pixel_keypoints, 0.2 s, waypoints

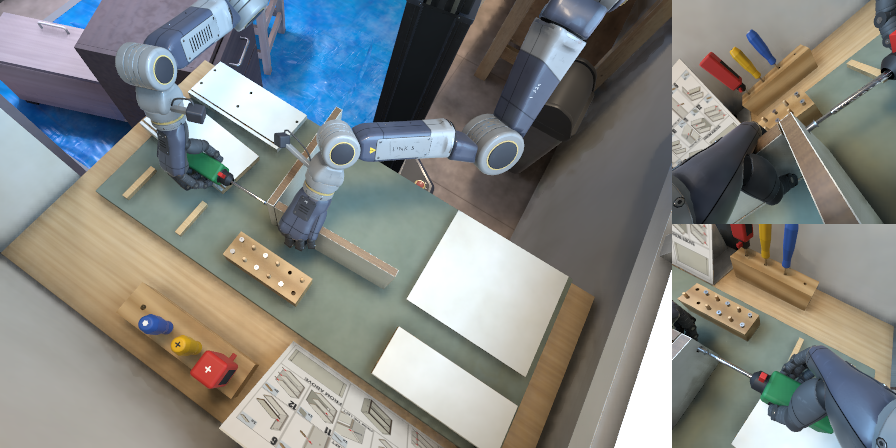R -260 -111 799, 40 16 90, -48 88 6, 37, tips 16 19 125, 21 71 126, 4 72 125, -12 71 122, -28 70 109. L -84 18 817, -7 36 93, 53 -77 34, 9, tips 16 -27 124, 21 -52 125, 7 -52 126, -12 -52 122, -28 -51 109. Base. Camera 840, 7 -35 -93

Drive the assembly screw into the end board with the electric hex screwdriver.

R330394500381406500372433500t507531491i500485497m501494498r501497500l500498500 L459478516462506511458517515t505454476i498524487m498515492r501506497l501502499 B500500500
